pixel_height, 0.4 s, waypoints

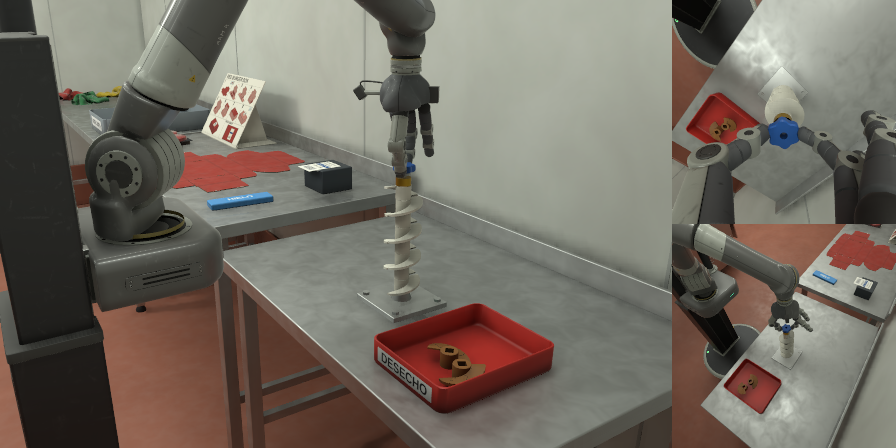R 133 297 1220, 1 100 1, 33 -2 94, 35, tips 0 -30 175, 30 106 171, 0 28 178, -30 108 170. Camera 610, 0 33 94, 100 1 0

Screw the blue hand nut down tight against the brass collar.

R403161314500593500486t500526490i500491505m500460480r500499501
